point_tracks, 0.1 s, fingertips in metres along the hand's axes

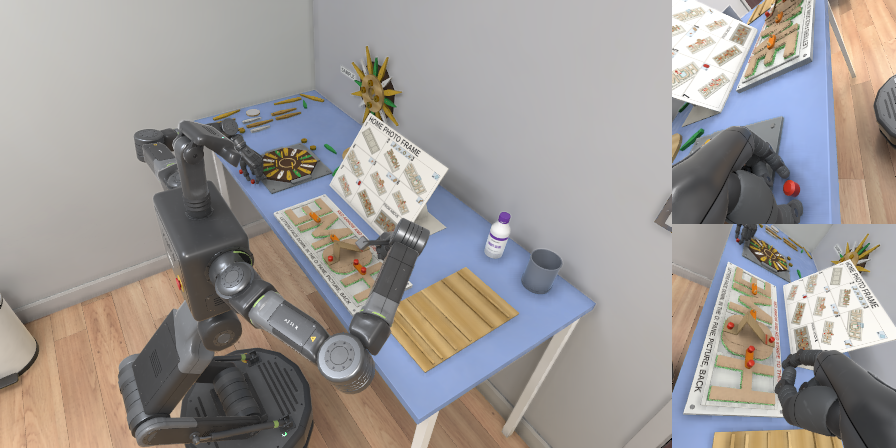R 137 109 1188, 0 75 66, -9 -66 75, 0, tips 33 78 94, 29 109 121, 5 40 64, -10 38 59, -22 38 55. L -336 -180 1806, 0 75 66, -88 -31 36, 15, tips 15 -26 124, 15 -68 126, 6 -44 74, -10 -40 66, -21 -39 60. Base. Camera 1068, 0 -75 -66
0: (390.1, 230.5, 1.109)
1: (387.0, 266.6, 1.181)
2: (385.7, 261.2, 1.196)
3 thumb: (0.033, 0.078, 0.094)
4 index: (0.029, 0.109, 0.121)
5 middle: (0.005, 0.040, 0.064)
6 ring: (-0.010, 0.038, 0.059)
7 little: (-0.022, 0.038, 0.055)
10: (248.0, 153.2, 1.727)
11: (248.4, 177.4, 1.812)
12: (255.3, 179.8, 1.799)
13 thumb: (0.015, -0.026, 0.124)
14 index: (0.015, -0.068, 0.126)
15 middle: (0.006, -0.044, 0.074)
16 ring: (-0.010, -0.040, 0.066)
17 little: (-0.021, -0.039, 0.060)
base: (0.000, 0.000, 0.000)

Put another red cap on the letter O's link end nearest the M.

0: (390.2, 230.4, 1.109)
1: (387.0, 266.6, 1.181)
2: (385.7, 261.1, 1.196)
4 index: (0.029, 0.109, 0.122)
6 ring: (-0.010, 0.037, 0.059)
10: (248.0, 153.2, 1.727)
11: (249.1, 177.7, 1.811)
12: (254.6, 179.6, 1.801)
13 thumb: (0.015, -0.031, 0.124)
14 index: (0.015, -0.062, 0.126)
